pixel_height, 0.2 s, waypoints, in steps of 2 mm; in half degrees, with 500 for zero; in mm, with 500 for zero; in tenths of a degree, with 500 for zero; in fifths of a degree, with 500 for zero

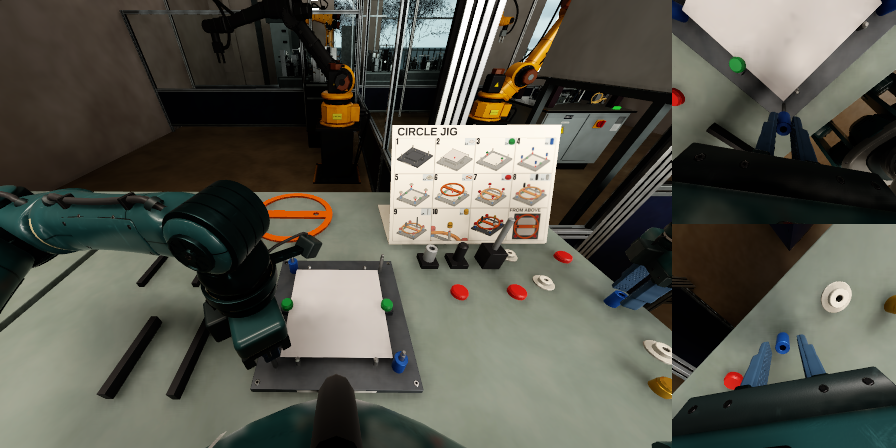R 565 373 259, 1 100 0, -50 0 -86, 37. L -95 324 145, 0 100 0, 50 0 -87, 19. Base. Head 0 38. Camera 1263, 0 61 79, 100 0 0

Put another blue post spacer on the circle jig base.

R620297438 L269348461500500500482
